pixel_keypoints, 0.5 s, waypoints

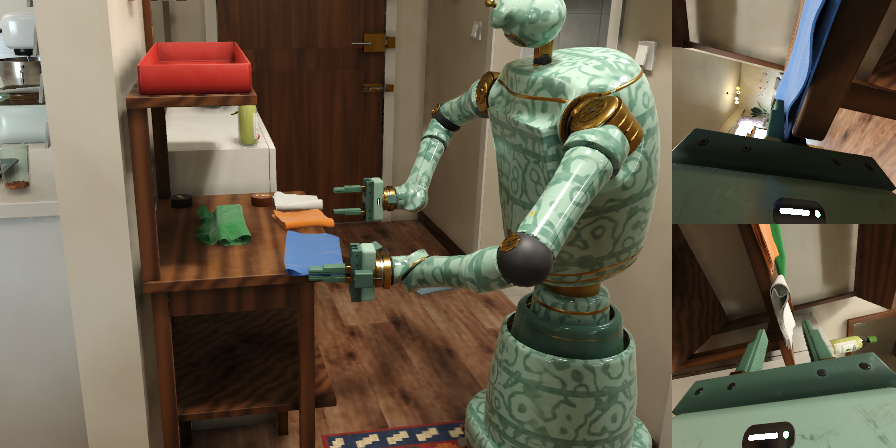R 5 -62 1904, -98 5 -18, 0 -95 -30, 49. L -43 100 1425, -100 2 -8, -1 95 32, 3. Base. Camera 1324, 0 -95 -31

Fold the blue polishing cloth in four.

R544461500 L536564498478573497478560499 B500500500
